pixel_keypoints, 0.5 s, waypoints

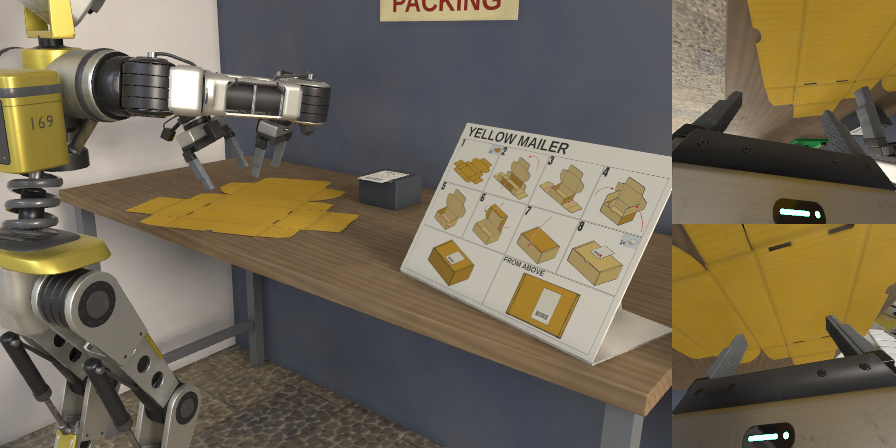R -172 -141 1611, -29 88 37, -33 27 -90, 110. L -242 -110 1442, 45 86 22, 50 -45 73, 110. Base. Camera 438, -1 -96 -29

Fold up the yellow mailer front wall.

R442345500 L345358479363431493332451476
